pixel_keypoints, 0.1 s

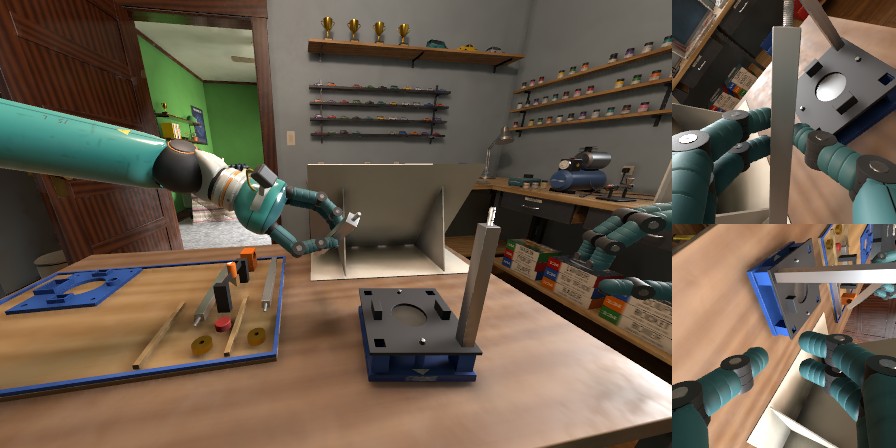R 312 53 256, -75 47 46, -55 -84 -3, 22, tips 0 -20 146, 12 19 146, -12 19 146. L -7 16 353, 90 41 16, -31 85 -43, 9, tips 0 12 144, 12 -14 146, -12 -14 146. Base. Head 19 17. Camera 286, 0 -96 -30

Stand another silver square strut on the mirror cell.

R900493499778588499761547500t500500499i500500500m500500500 L451469509525510496526495496t500472484i500525488m500524487 B500500500
